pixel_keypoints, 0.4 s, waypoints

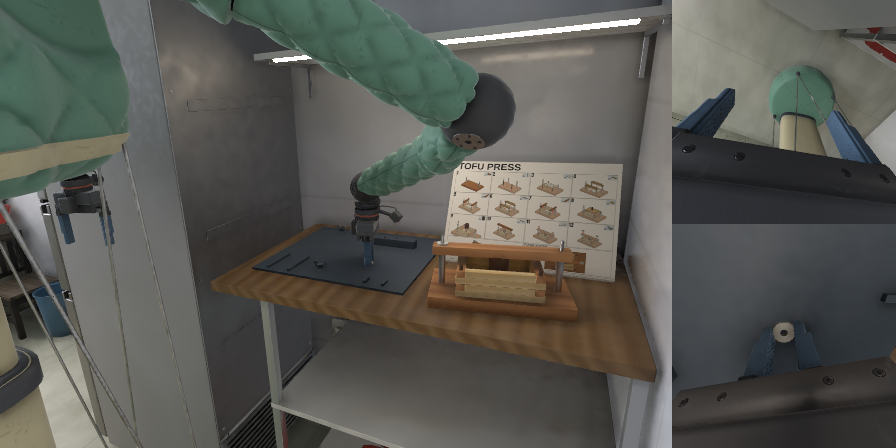R 94 100 1208, 5 96 28, -23 28 -93, 24. L -605 38 1043, 5 96 28, 96 3 -27, 110. Base. Camera 1265, -5 -96 -28

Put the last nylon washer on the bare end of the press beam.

R575462417576527412575530429 L243450499
